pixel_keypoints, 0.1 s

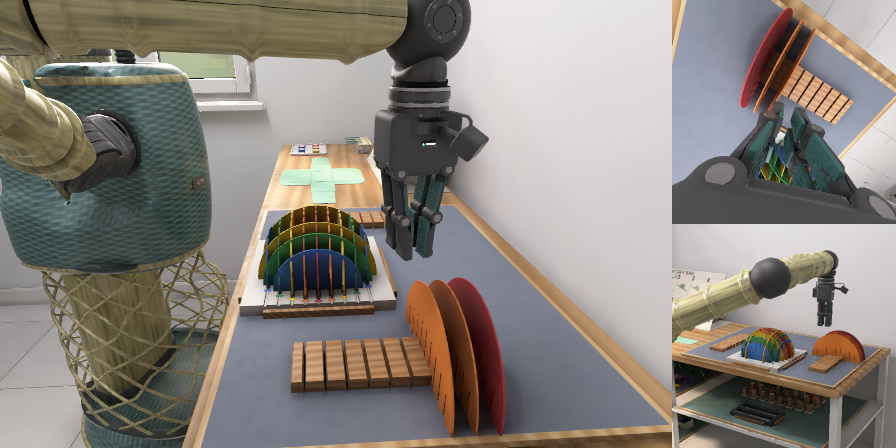R 88 16 481, 0 92 38, -96 12 -27, 13. Camera 364, -1 -93 -38

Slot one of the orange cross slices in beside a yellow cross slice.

R601393438606547437578550449
